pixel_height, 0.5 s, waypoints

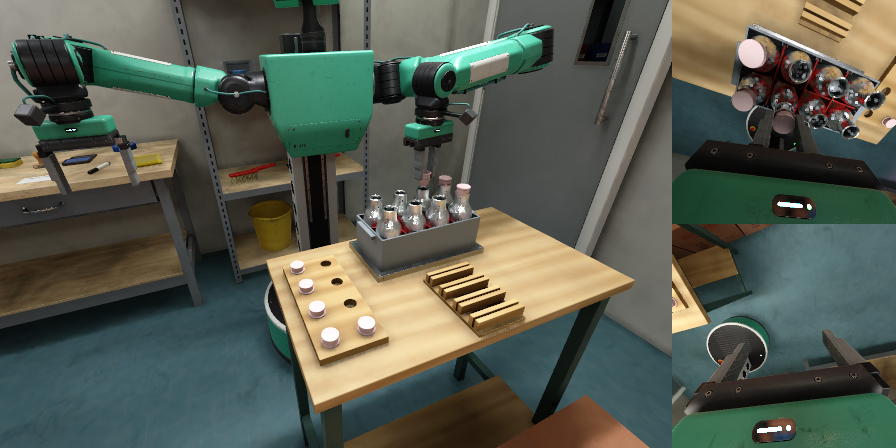R -469 209 584, 0 100 0, -96 0 -28, 110. L 208 271 744, 0 100 0, -86 0 -51, 30. Base. Camera 466, -2 48 88, 100 4 0

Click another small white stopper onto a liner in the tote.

R099182257500500500500 L422187157500500501490 B500500500
